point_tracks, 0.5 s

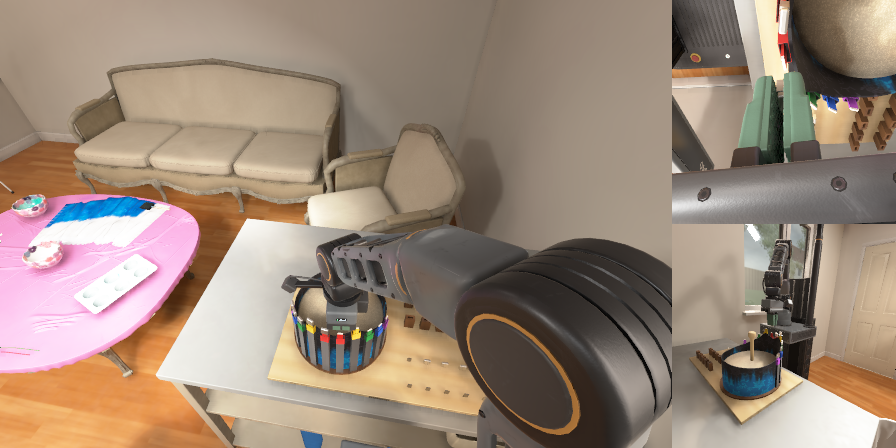R 11 197 625, -1 75 67, 3 -67 75, 5. Base. Camera 1574, 0 -75 -66
0: (341.5, 284.0, 0.545)
1: (340.1, 326.2, 0.615)
2: (340.4, 314.9, 0.634)
base: (0.000, 0.000, 0.000)

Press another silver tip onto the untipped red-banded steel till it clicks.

0: (341.0, 289.8, 0.557)
1: (339.8, 329.4, 0.629)
2: (340.0, 320.4, 0.644)
